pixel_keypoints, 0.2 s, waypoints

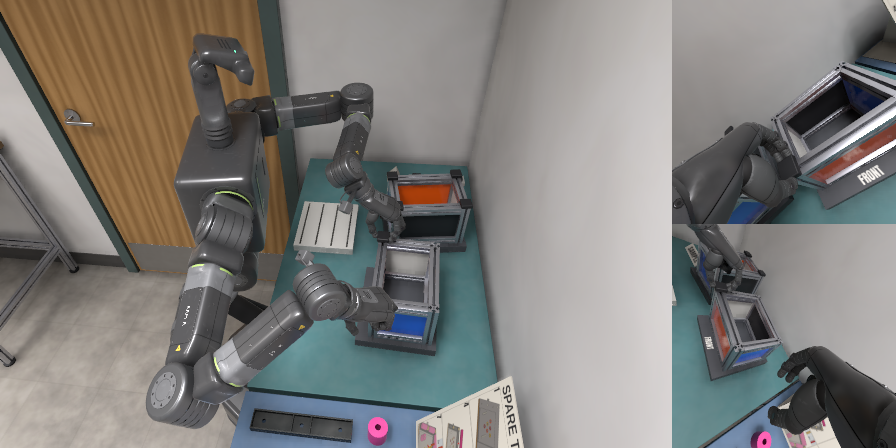R 64 202 888, 3 71 70, 88 -35 32, 43, tips 15 18 124, 24 75 126, 6 76 125, -10 40 66, -22 39 59. L 129 29 1177, 4 71 71, -98 -9 15, 27, tips 15 -25 124, 24 -67 125, 6 -67 125, -10 -42 56, -22 -42 51. Base. Camera 1904, -3 -71 -70

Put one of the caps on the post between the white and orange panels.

R532593500t500500500i500500500m500500500r500500500l500500499 L548467503541515502552517504t503472491i498516495m500514495r500500500l501500500 B500500500
